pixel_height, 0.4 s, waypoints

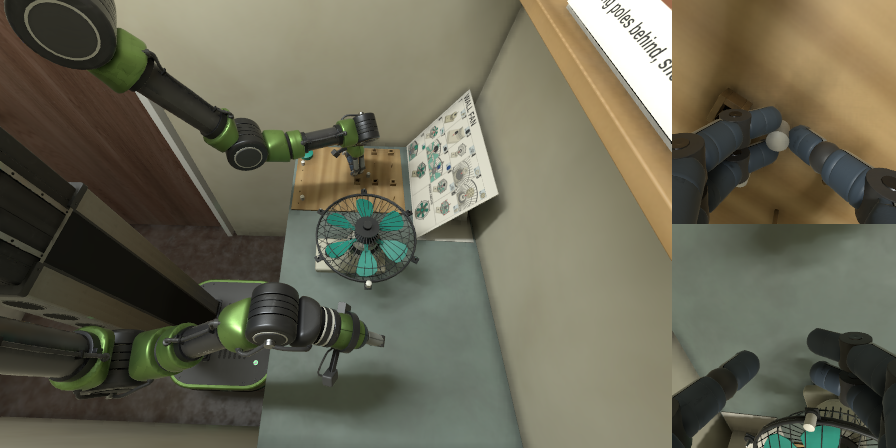R 49 641 109, 34 94 6, -93 32 20, 30, tips 0 -24 146, 12 23 147, -12 23 147. L 68 840 729, 6 100 -8, -44 10 89, 4, tips 0 11 145, 12 -10 147, -12 -10 147. Base. Camera 877, 0 86 51, 100 0 0

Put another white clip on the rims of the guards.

R358338236i500500500m500500500 L359164050500431491496t500496499i500503498m500503498 B500500500
